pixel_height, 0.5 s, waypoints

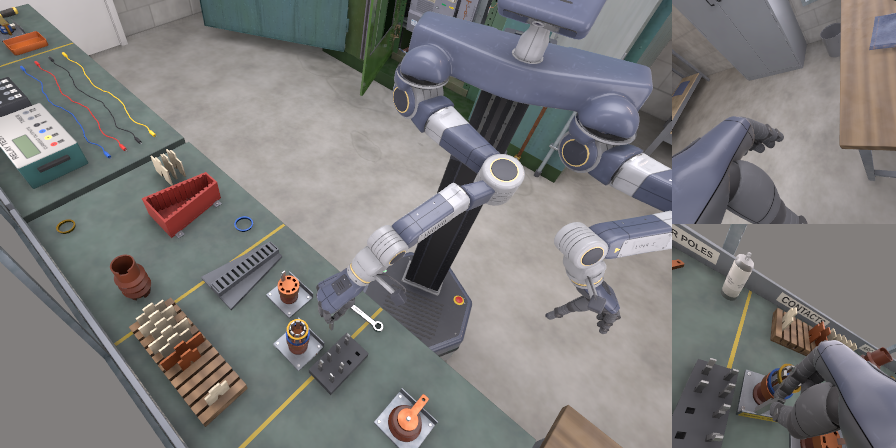R 46 891 424, -6 100 -3, -87 -7 -48, 0, tips 15 38 124, 16 54 126, 7 44 63, -10 42 56, -22 42 51. L 583 802 389, -9 99 -8, -98 -7 18, 96, tips 15 12 123, 21 -106 124, 4 -106 125, -13 -107 122, -28 -104 102. Base. Camera 1051, 5 78 62, 100 -6 0

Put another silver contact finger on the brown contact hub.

R298280182500541500500t501511496i502488495m500500500r500502500l500500500 L577320250500500500500 B500500500
